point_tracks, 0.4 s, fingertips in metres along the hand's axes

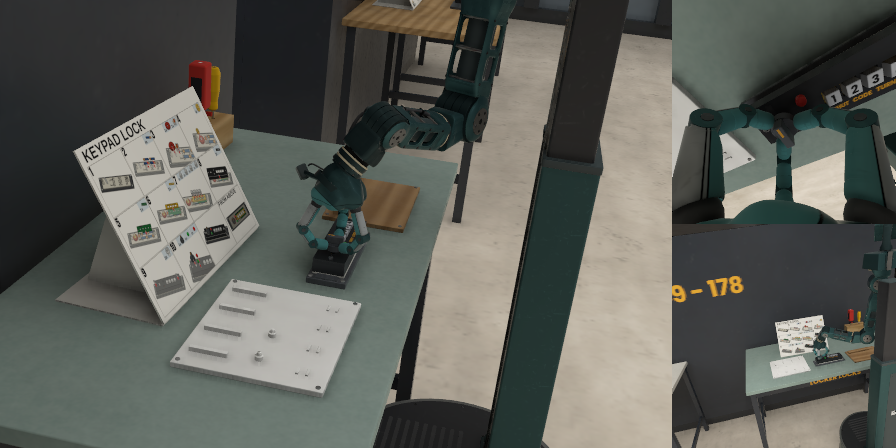R -3 44 1623, -8 90 43, 95 -6 30, 25, tips 0 -21 136, 18 10 135, -17 10 136. Base. Camera 744, 9 -91 -40
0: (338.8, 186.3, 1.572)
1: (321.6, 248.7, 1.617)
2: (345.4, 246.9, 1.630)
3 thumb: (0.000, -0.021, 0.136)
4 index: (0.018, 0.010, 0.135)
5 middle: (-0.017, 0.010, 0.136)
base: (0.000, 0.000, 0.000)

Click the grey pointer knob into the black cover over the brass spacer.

0: (338.5, 189.5, 1.574)
1: (325.2, 251.4, 1.621)
2: (341.1, 250.2, 1.630)
3 thumb: (0.000, -0.019, 0.134)
4 index: (0.014, 0.004, 0.132)
5 middle: (-0.014, 0.005, 0.133)
